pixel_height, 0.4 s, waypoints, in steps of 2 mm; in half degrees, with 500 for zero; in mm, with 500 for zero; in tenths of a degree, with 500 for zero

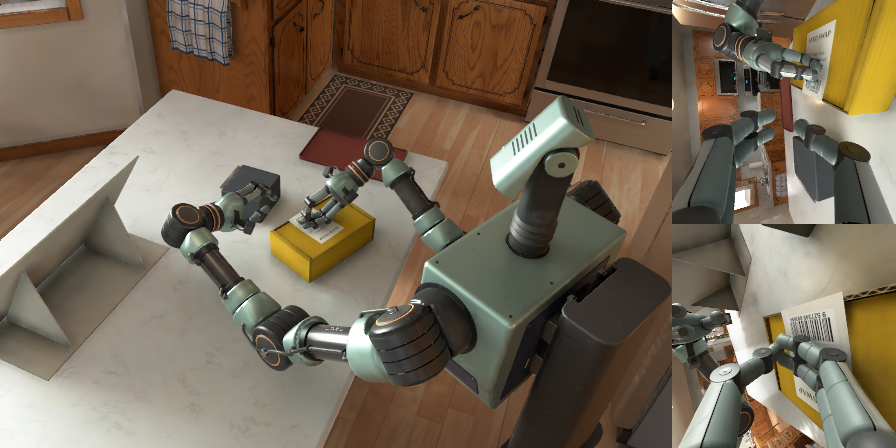R -23 1063 1175, -71 56 -42, 48 83 29, 0, tips 0 -8 145, 12 0 145, -12 -1 145. L -114 995 1158, 66 29 69, -20 96 -21, 20, tips 0 20 145, 12 -17 147, -12 -18 147. Base. Camera 2073, 3 67 74, 100 -4 0

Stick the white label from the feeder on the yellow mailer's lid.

R314227504499500500500t500502499i500502501m500502500 L265202539500500500501t500500500i500500500m500500500 B500500500
